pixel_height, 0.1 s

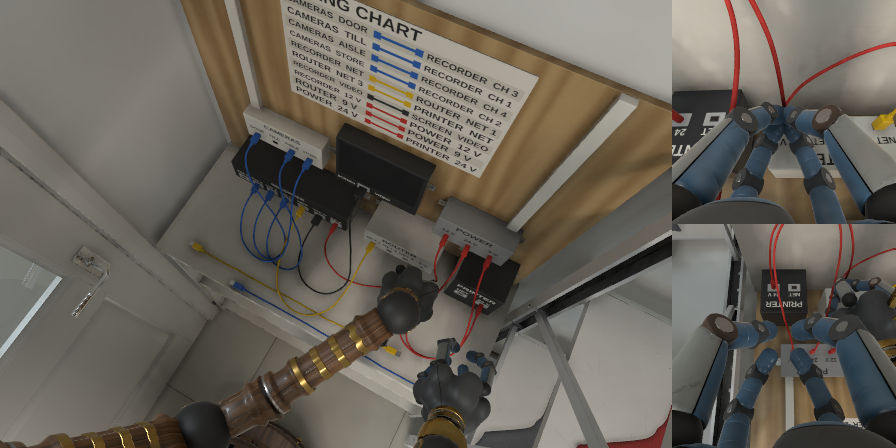R 245 1005 113, 33 72 61, -37 -49 79, 28, tips 0 -24 179, 25 0 179, 0 24 179, -24 0 179. L 190 1168 303, 25 88 40, -93 33 -16, 0, tips 0 9 179, 9 0 180, 0 -9 179, -9 0 180. Base. Camera 1264, 0 93 37, 100 0 0

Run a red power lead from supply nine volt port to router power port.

R458360259t500500500i500500500m500500500r500500500 L412285096t500469476i456499460m500544461r545500460 B500500500
